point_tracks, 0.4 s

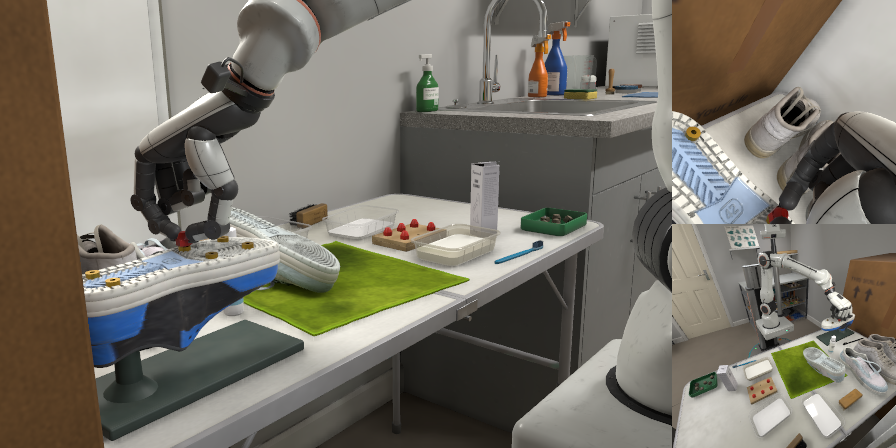R -184 22 808, 0 97 25, -91 -11 41, 1, tips 25 50 154, 26 82 157, 9 63 89, -15 60 80, -31 59 72. Base. Camera 1072, -3 -97 -24
0: (179.2, 143.4, 0.778)
1: (192.0, 241.8, 0.804)
2: (178.0, 239.8, 0.812)
3: (0.025, 0.050, 0.154)
4: (0.026, 0.082, 0.157)
5: (0.009, 0.063, 0.089)
6: (-0.015, 0.060, 0.080)
7: (-0.031, 0.059, 0.072)
base: (0.000, 0.000, 0.000)

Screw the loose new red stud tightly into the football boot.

0: (178.2, 143.8, 0.773)
1: (189.5, 242.9, 0.799)
2: (183.1, 239.0, 0.815)
3: (0.025, 0.058, 0.150)
4: (0.027, 0.072, 0.152)
6: (-0.015, 0.061, 0.080)
